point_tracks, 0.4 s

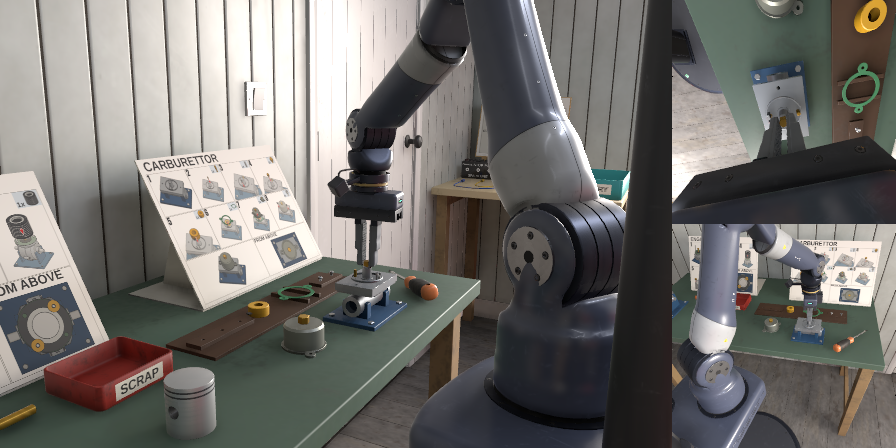R 55 60 1063, -2 98 21, -92 -10 38, 11. Base. Camera 382, 0 -98 -21
0: (368.1, 189.6, 1.037)
1: (374.5, 258.2, 1.057)
2: (358.2, 256.2, 1.068)
base: (0.000, 0.000, 0.000)

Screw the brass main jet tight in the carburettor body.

0: (367.9, 189.9, 1.036)
1: (368.1, 258.9, 1.053)
2: (364.2, 255.9, 1.072)
